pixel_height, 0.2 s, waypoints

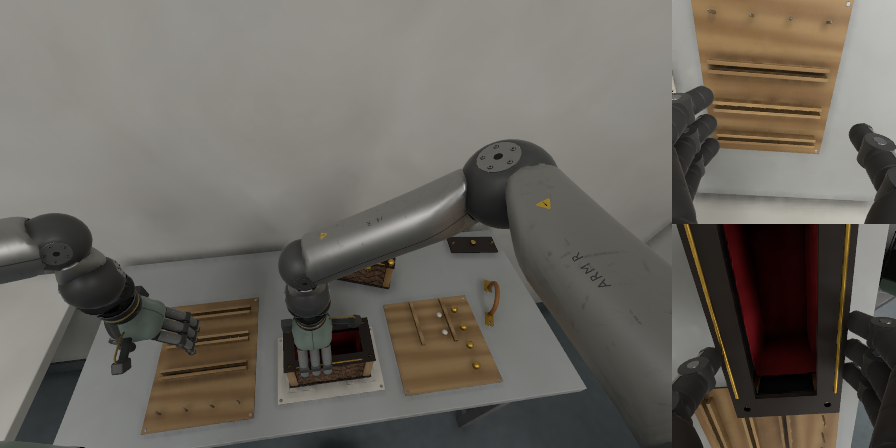R -46 691 254, 0 100 0, 12 0 -99, 95, tips 0 -59 145, 23 54 146, 0 54 147, -23 54 147. L -353 626 235, 0 100 0, -99 0 -13, 105, tips 0 62 145, 23 -61 146, 0 -61 146, -23 -61 147. Base. Camera 829, 0 75 66, 100 0 0

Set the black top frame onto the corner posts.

R314344134500500500485t500515501i500493500m500492500r500492500 L160341202500500500501t500501501i500500500m500500500r500500500 B500500500
